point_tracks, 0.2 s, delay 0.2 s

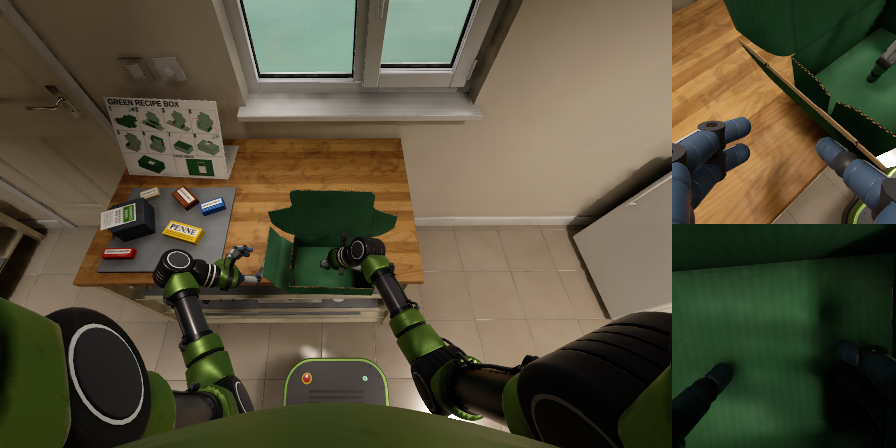R 20 148 991, 3 34 94, 100 1 -3, 80, tips 0 -49 145, 12 47 147, -12 48 146. L -246 112 880, 41 -20 89, 71 69 -17, 51, tips 0 34 145, 12 -34 147, -12 -34 146. Base. Head 0 60. Camera 1772, 0 -50 -86
0: (340.4, 258.3, 0.879)
1: (326.2, 266.2, 0.993)
2: (355.4, 266.5, 0.990)
3: (0.000, -0.049, 0.145)
4: (0.012, 0.047, 0.147)
5: (-0.012, 0.048, 0.146)
10: (224.0, 274.0, 0.773)
11: (261.6, 268.4, 0.874)
12: (246.2, 251.7, 0.886)
13: (0.000, 0.034, 0.145)
14: (0.012, -0.034, 0.147)
15: (-0.012, -0.034, 0.146)
base: (0.000, 0.000, 0.000)
head: (-0.001, 1.046)

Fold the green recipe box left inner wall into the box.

0: (339.5, 260.3, 0.888)
1: (326.0, 268.2, 1.004)
2: (356.3, 268.3, 0.997)
3: (0.000, -0.054, 0.146)
5: (-0.012, 0.047, 0.147)
10: (232.2, 265.2, 0.781)
11: (271.1, 262.3, 0.874)
12: (253.9, 251.1, 0.901)
13: (0.000, 0.035, 0.146)
15: (-0.012, -0.035, 0.146)
head: (-0.003, 1.046)
